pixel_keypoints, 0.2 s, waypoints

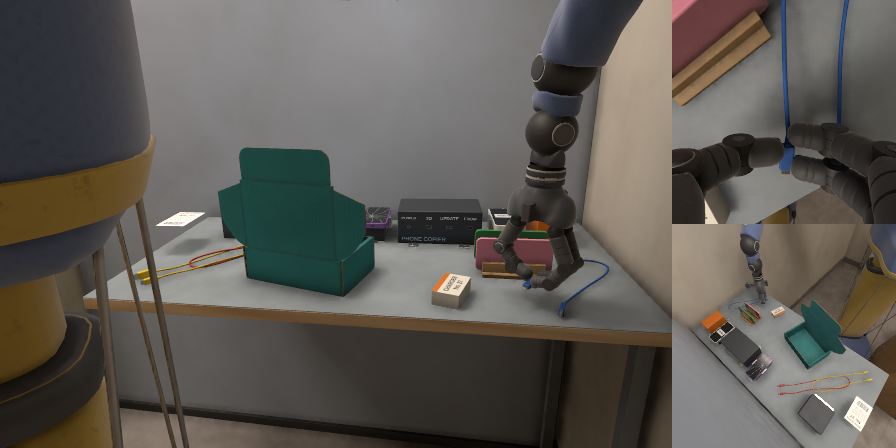R 350 101 803, 2 94 33, 63 24 -74, 3, tips 0 -11 158, 15 12 161, -15 17 160. Base. Camera 400, -5 -95 -31

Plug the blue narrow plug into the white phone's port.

R706478501693570498702574503t500512493i500488493m500489495 B500500500
